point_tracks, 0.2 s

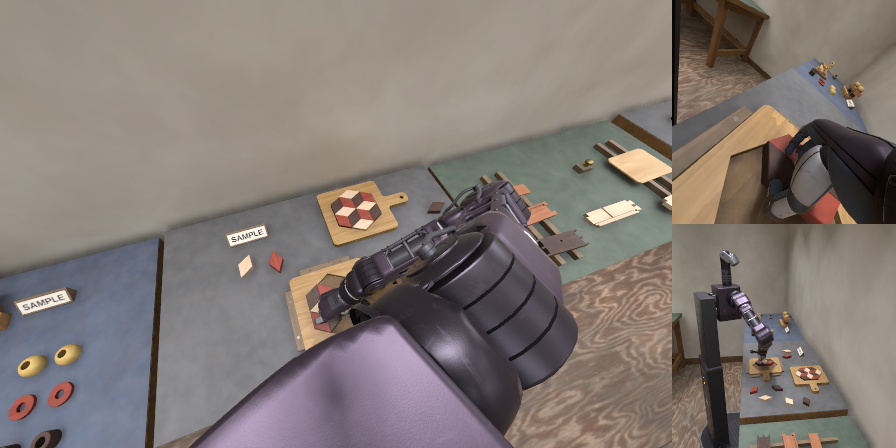R -6 251 641, 2 58 81, -94 29 -19, 23, tips 14 14 91, 14 62 92, 5 38 53, -8 36 47, -18 35 43. Base. Head -40 57. Camera 703, 0 -54 -84
0: (331.3, 302.8, 0.543)
1: (340.2, 313.9, 0.645)
2: (325.0, 319.8, 0.637)
3: (0.014, 0.014, 0.091)
4: (0.014, 0.062, 0.092)
5: (0.005, 0.038, 0.053)
6: (-0.008, 0.036, 0.047)
7: (-0.018, 0.035, 0.043)
base: (0.000, 0.000, 0.000)
head: (-0.698, 1.002)

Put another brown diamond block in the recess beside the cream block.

0: (331.1, 301.8, 0.536)
1: (342.2, 312.4, 0.639)
2: (322.7, 319.9, 0.628)
3: (0.013, 0.007, 0.093)
4: (0.013, 0.072, 0.094)
5: (0.005, 0.037, 0.056)
6: (-0.008, 0.035, 0.050)
7: (-0.018, 0.034, 0.045)
head: (-0.697, 1.001)
